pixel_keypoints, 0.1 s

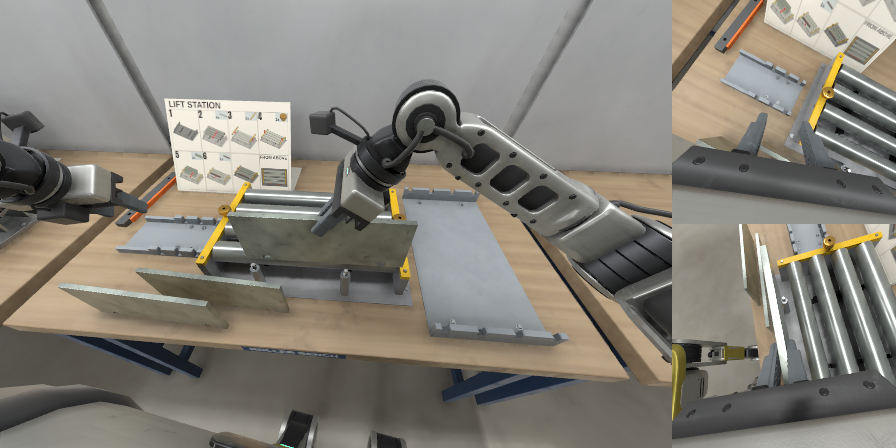R -25 1 365, -56 55 62, 8 -71 70, 10. L -386 -28 406, -10 20 98, 98 -13 12, 46. Base. Head 11 46. Camera 503, 0 -70 -72

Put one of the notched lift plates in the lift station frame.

R514394599472474592474464570 L212439500307472500268479500 B500500500
